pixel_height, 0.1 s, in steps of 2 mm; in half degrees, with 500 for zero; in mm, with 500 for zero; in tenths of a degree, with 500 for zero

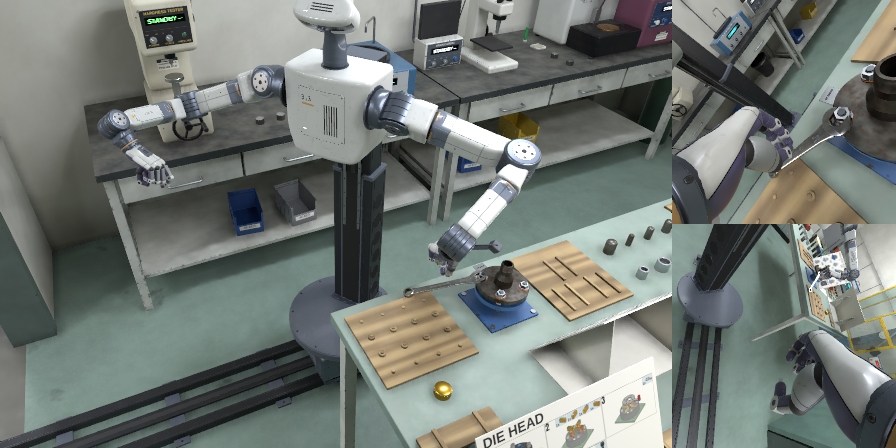R -569 913 1363, -5 97 -25, 98 0 -18, 22, tips 16 21 107, 17 72 108, 7 44 74, -10 40 66, -22 39 60. L 298 998 1063, 0 100 0, -2 0 -100, 0, tips 19 -46 121, 22 -56 124, 6 -50 120, -10 -43 56, -22 -42 50. Base. Camera 1906, 0 61 79, 100 1 0

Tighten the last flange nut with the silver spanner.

R154187497500500500501t500500501i500501500m500500500r500500500l500500500 L445273454501498500501t499489495i499505498m500499501r500500500l500500500 B500500500
